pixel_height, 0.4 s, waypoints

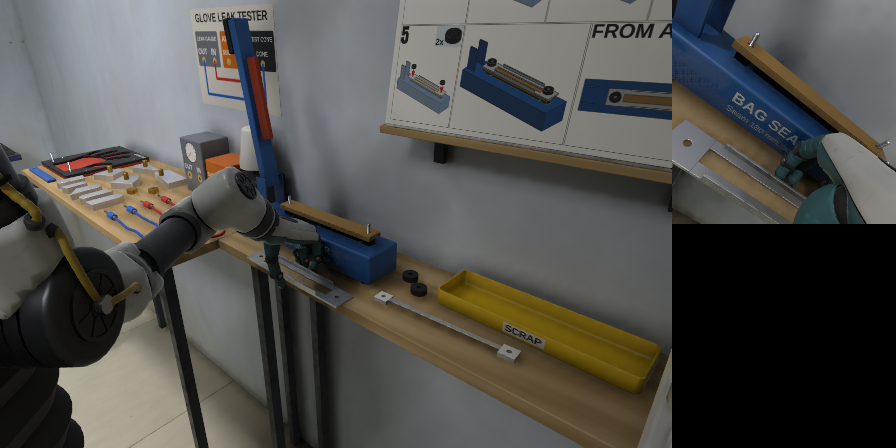R -84 410 704, 7 99 8, 70 -11 70, 51, tips 15 15 124, 24 78 125, 6 82 126, -10 40 65, -22 39 59. Base. Camera 424, -1 41 91, 100 3 0

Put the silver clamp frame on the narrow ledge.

R294257040500500500502t500499500i500500500m499504500r500500500l500500500 B500500499
